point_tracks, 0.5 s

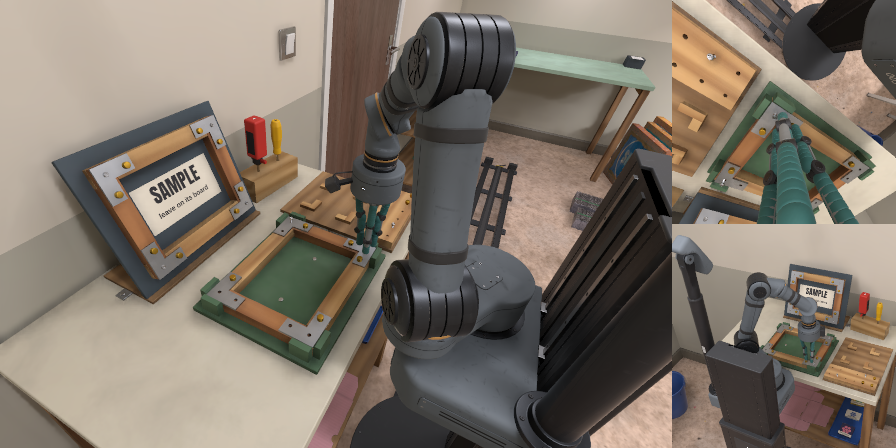R 68 42 791, -7 78 62, 80 42 -44, 19. Base. Camera 582, 7 -78 -62
0: (372.9, 197.6, 0.716)
1: (358.3, 238.0, 0.800)
2: (373.0, 245.8, 0.783)
base: (0.000, 0.000, 0.000)

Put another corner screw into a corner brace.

0: (396.4, 173.9, 0.782)
1: (380.8, 213.7, 0.865)
2: (394.6, 220.3, 0.848)
